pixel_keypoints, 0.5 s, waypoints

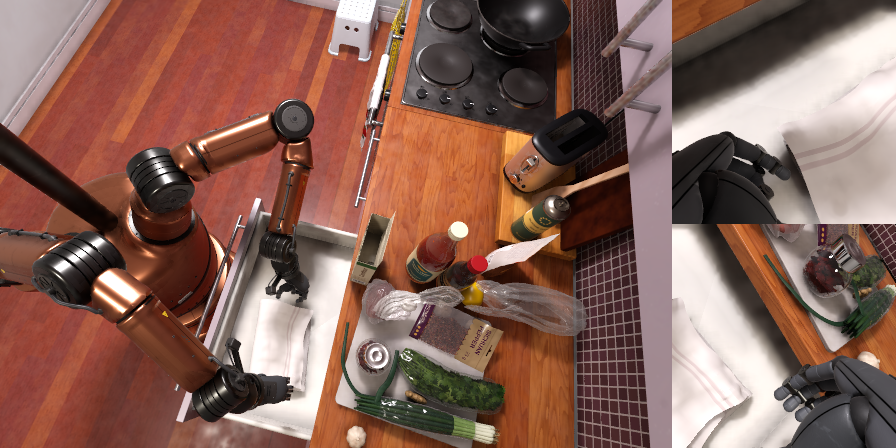R -152 355 830, -31 34 89, 95 16 27, 45, tips 13 11 105, 18 68 105, 4 68 105, -11 68 102. L -133 209 1048, -46 61 64, -88 -28 -38, 30, tips 12 -10 105, 13 -68 105, 5 -37 62, -9 -34 55. Camera 1833, 6 -37 -93

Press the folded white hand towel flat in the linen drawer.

R439739499415734499447736500t500500500i500500501m500500500 L470578514446607515459611512t500500500i500500500m500500500r500500499
